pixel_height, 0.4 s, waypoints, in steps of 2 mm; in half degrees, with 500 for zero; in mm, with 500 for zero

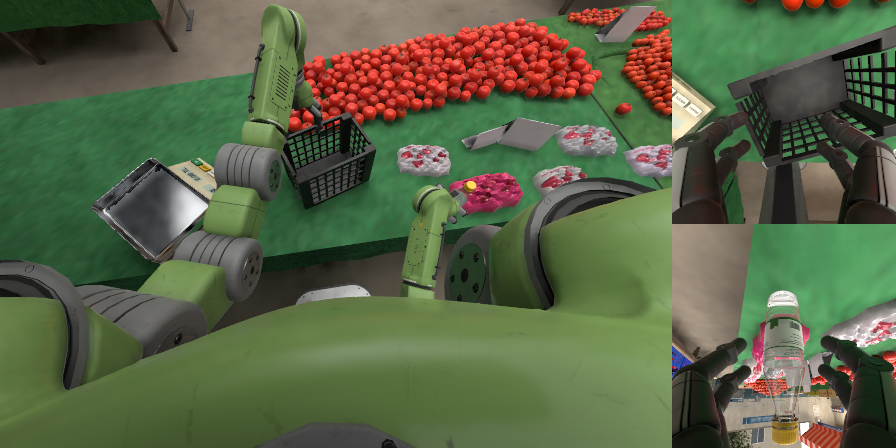R 388 695 349, 57 73 37, -54 0 84, 82, tips 18 -49 147, 18 49 147, -18 49 147, -18 -49 147. L -109 539 536, 0 100 0, 99 0 15, 80, tips 18 48 147, 18 -48 147, -18 -48 147, -18 48 147. Camera 1531, 0 93 37, 100 0 0

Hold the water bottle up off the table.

R451201399511500483499t500500500i500499500m500499500r500500500 L300126496500500500499t500500500i500499499m500499499r500501499
